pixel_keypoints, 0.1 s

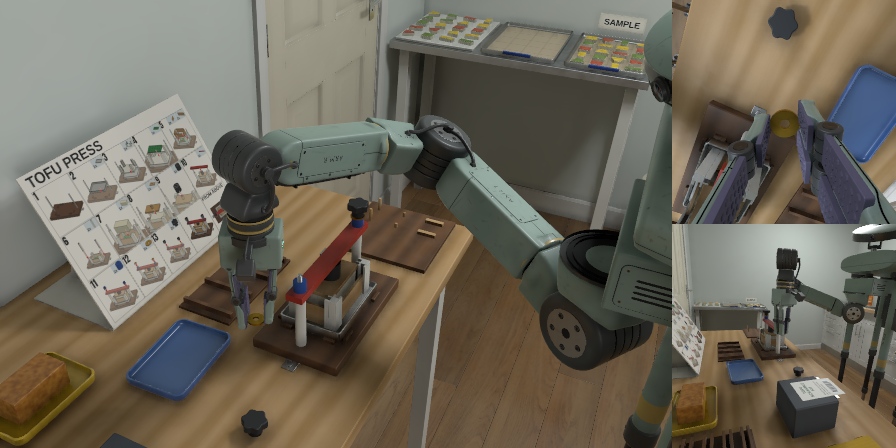R -118 128 997, -2 84 54, -100 -2 0, 23. Base. Camera 802, 1 -84 -54

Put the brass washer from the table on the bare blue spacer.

R431484506444586508423588503 B500500500
